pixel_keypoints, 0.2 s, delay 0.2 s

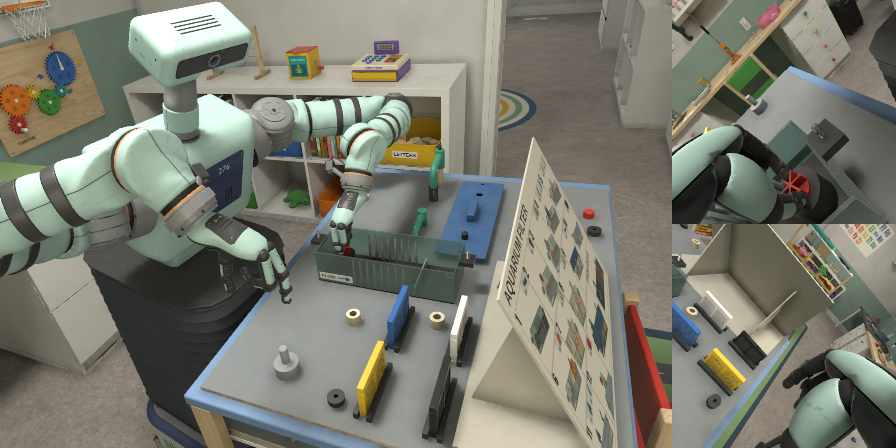R -98 84 595, 11 85 52, 92 11 -37, 46, tips 13 -1 105, 13 79 105, 5 37 63. L 17 45 956, 7 85 52, 39 -51 77, 5, tips 13 -28 104, 13 -54 105, 6 -36 56. Base. Camera 1364, -11 -84 -52

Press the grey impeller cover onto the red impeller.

R410509585415625552443615601t500520500i500480500m500500500 L503447495511519500503534490t500509501i499494501m500500506 B500500500
